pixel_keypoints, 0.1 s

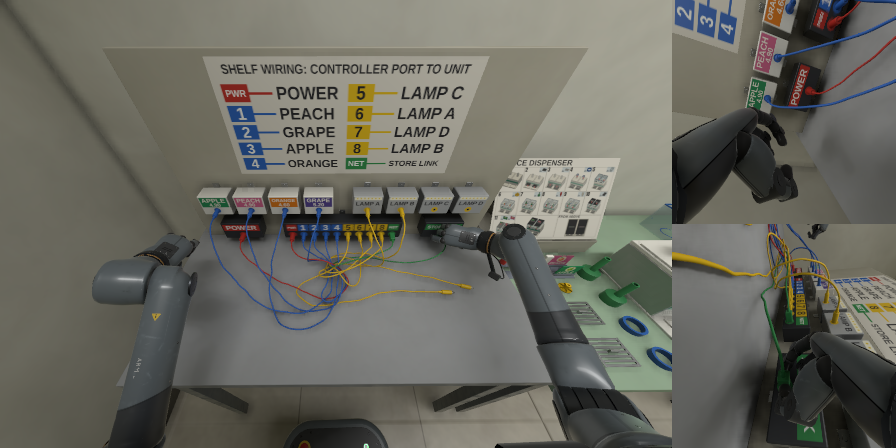R 361 41 770, -3 -8 100, -97 -24 -5, 3, tips 16 32 107, 25 58 109, 6 45 63, -14 43 56. L -414 97 589, -52 39 76, -23 80 -56, 16, tips 17 -24 108, 26 -68 109, 6 -44 75, -13 -40 66. Base. Camera 622, 0 -71 -70

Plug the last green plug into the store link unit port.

R624525500605517499602515500t504520490i498481486m500500500r500500500 L342533500t500501500i500501500m500500500r500500500 B500500500
